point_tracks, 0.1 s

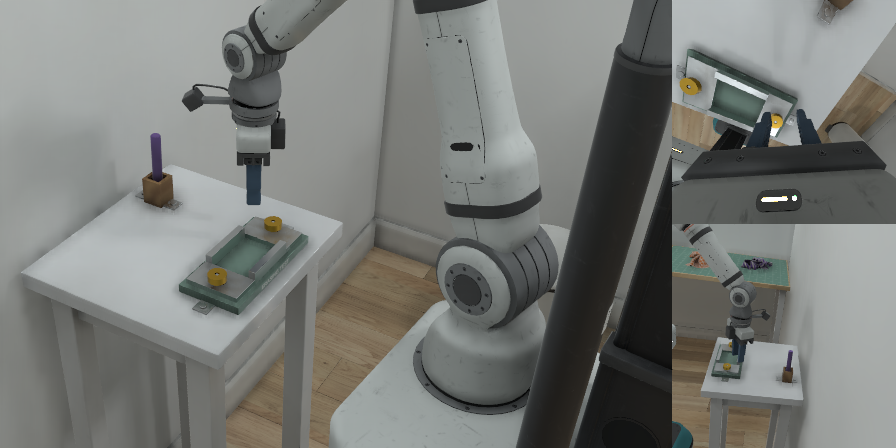R -124 -53 1328, -5 82 57, -6 -57 82, 36. Base. Camera 803, 5 -82 -57
0: (253.1, 116.9, 1.259)
1: (252.7, 197.8, 1.305)
2: (253.3, 177.8, 1.350)
base: (0.000, 0.000, 0.000)

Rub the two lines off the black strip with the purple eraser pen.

0: (237.5, 104.9, 1.261)
1: (246.2, 185.1, 1.310)
2: (230.2, 167.5, 1.349)
